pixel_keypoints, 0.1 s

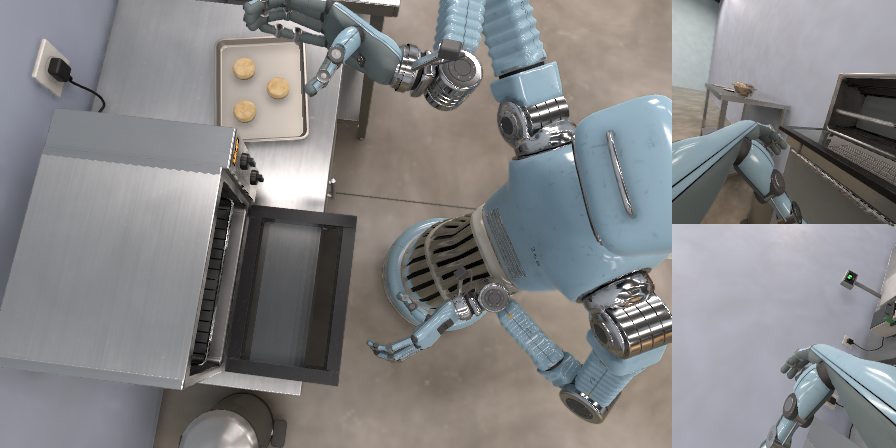R -69 -233 602, -77 57 -30, -61 -78 9, 108, tips 16 23 126, 25 155 127, 7 155 127, -11 156 122, -28 156 103. L 123 229 1075, -72 -25 65, 54 -79 30, 108, tips 16 -23 126, 25 -155 127, 6 -155 127, -11 -156 122, -28 -156 103. Camera 2092, 0 -20 -98

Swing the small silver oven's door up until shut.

R515179501476291501418184501 L588674519564608521534672528
